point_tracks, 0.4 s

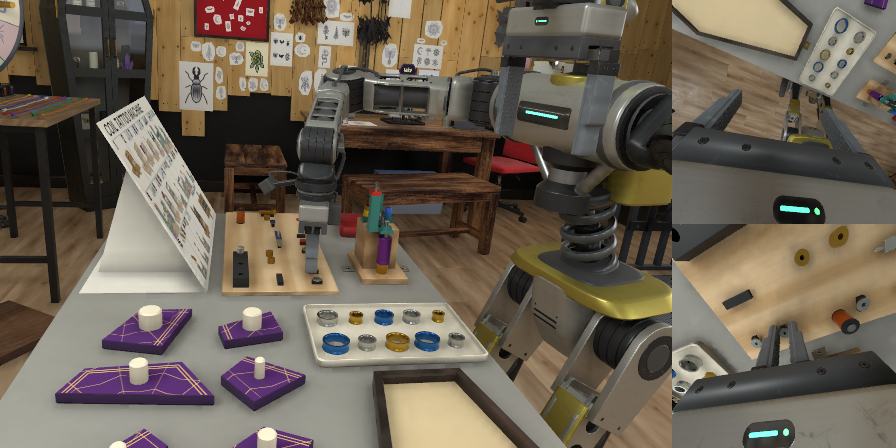R -43 69 957, -7 95 30, 0 -30 95, 14. L 212 -94 562, -7 95 30, -35 -31 89, 110. Base. Camera 383, 7 -95 -30
0: (314.1, 196.6, 0.921)
1: (310.0, 266.1, 0.941)
2: (310.8, 259.0, 0.973)
10: (563.2, 7.6, 0.526)
11: (501.3, 122.7, 0.620)
12: (587.9, 142.8, 0.505)
base: (0.000, 0.000, 0.000)

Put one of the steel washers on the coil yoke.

0: (315.8, 184.2, 0.915)
1: (311.4, 252.9, 0.942)
2: (312.6, 249.0, 0.961)
